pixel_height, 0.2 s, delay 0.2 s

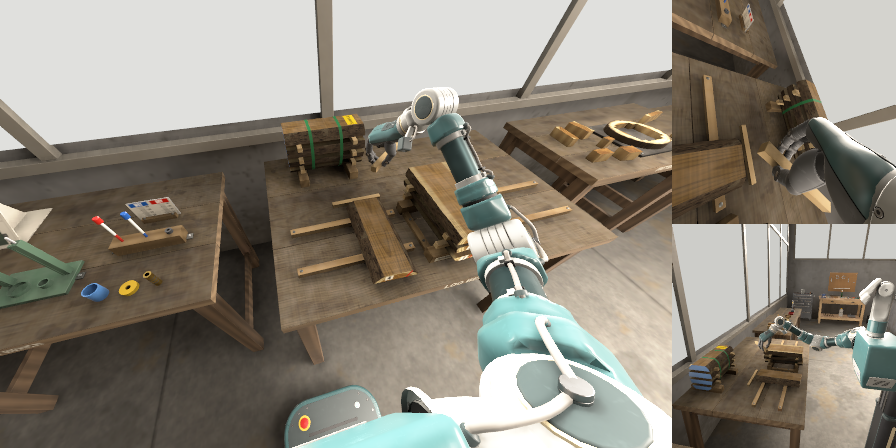R 131 396 576, 10 97 21, -85 -2 52, 13, tips 16 33 124, 24 61 125, 6 61 125, -10 43 56, -22 42 51. Base. Head -15 50. Camera 647, 0 77 64, 100 0 0

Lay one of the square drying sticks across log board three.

R392162237501526500487t501516495i499492498m500492497r500500500l500500500 B500500500 E500500
